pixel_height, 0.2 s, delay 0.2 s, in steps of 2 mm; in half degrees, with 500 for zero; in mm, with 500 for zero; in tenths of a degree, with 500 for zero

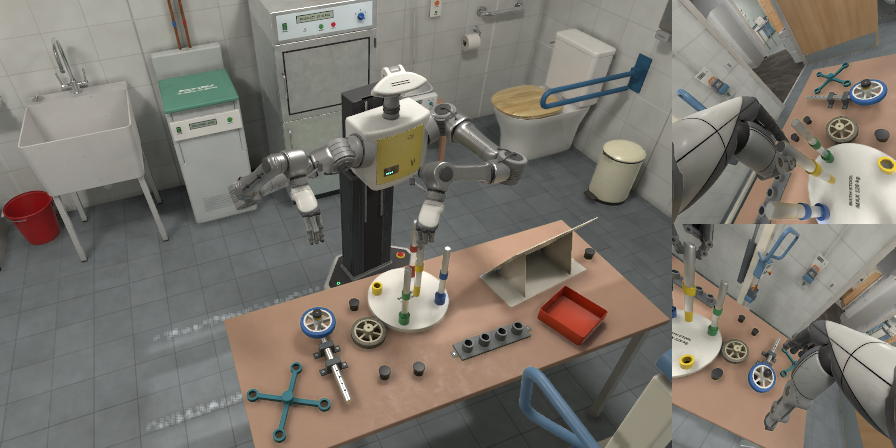R -113 1115 1252, 2 100 -5, 34 -5 -94, 104, tips 9 -10 133, 25 112 135, 7 113 135, -11 113 131. L 240 1144 1198, -2 100 -5, 34 5 94, 9, tips 15 -32 134, 17 -65 135, 7 -48 68, -11 -46 60. Base. Camera 2207, -2 66 75, 100 3 0

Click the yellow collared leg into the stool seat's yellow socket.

R313227546t500500500i500500500r500500500 L392233531500500500491t503476492i504522491m500500500r500500500
